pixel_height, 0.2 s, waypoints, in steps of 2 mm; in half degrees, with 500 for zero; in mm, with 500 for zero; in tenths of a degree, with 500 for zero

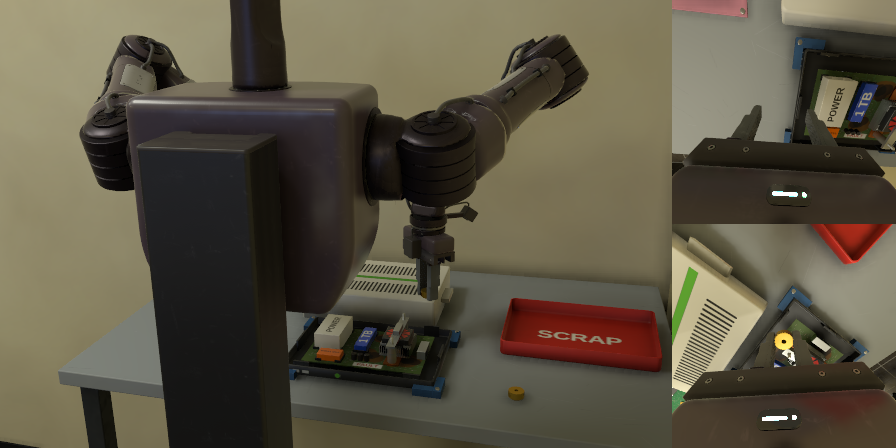R 159 559 1339, 0 100 0, 43 0 -90, 23. L -111 564 1341, 0 100 0, 96 0 -29, 64. Base. Camera 1503, -1 30 95, 100 3 0

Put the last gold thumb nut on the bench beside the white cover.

R449285470500535500496 L286296469 B500500500
